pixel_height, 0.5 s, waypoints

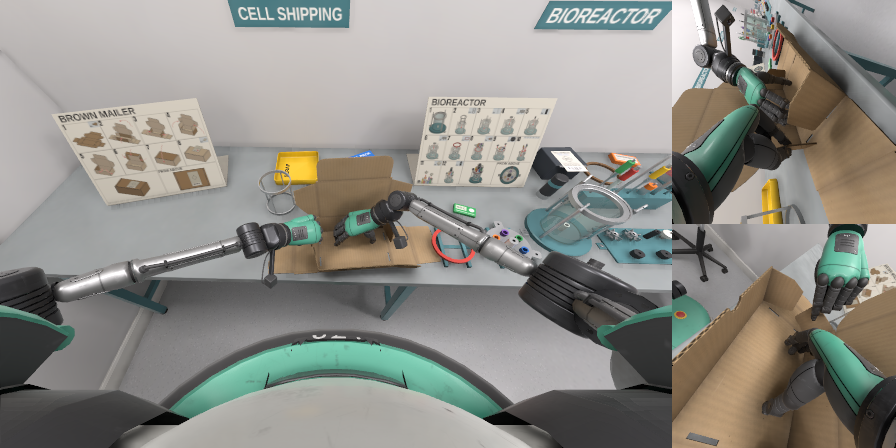R 60 622 359, -2 100 9, -100 -1 -5, 94, tips 16 -9 123, 21 106 124, 5 94 125, -13 107 122, -28 104 102. L -71 578 361, 4 80 60, -99 11 -8, 0, tips 12 -40 124, 17 -51 125, 6 -45 63, -10 -43 56, -22 -42 51. Base. Head 0 54. Camera 638, 0 82 57, 100 0 0

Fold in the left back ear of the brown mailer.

R338240008500500497502t499497500m498512501r500499500l501500500 L294232055499499501501t510467483i507532480m500500500r500501500l500500500 B500501500
